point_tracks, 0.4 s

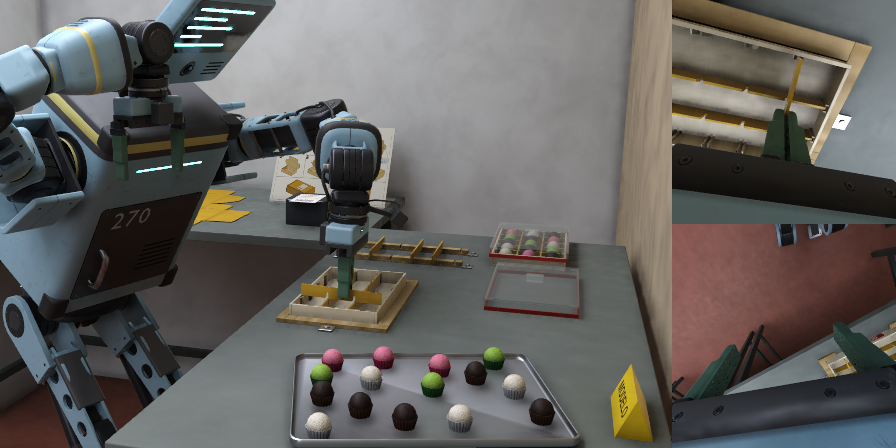R -314 -94 1401, -1 98 22, 59 -17 79, 110. L 15 112 1412, -5 97 22, -27 20 -94, 2. Base. Camera 458, 1 -98 -22
0: (147.0, 96.1, 1.375)
1: (119.2, 172.1, 1.350)
2: (178.2, 163.2, 1.452)
10: (347.4, 220.2, 1.385)
11: (342.1, 290.4, 1.401)
12: (345.5, 286.8, 1.422)
base: (0.000, 0.000, 0.000)

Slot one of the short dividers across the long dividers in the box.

0: (146.9, 96.1, 1.375)
1: (119.1, 172.1, 1.350)
2: (178.2, 163.3, 1.452)
10: (345.2, 224.4, 1.387)
11: (341.9, 294.8, 1.402)
12: (345.4, 291.0, 1.424)
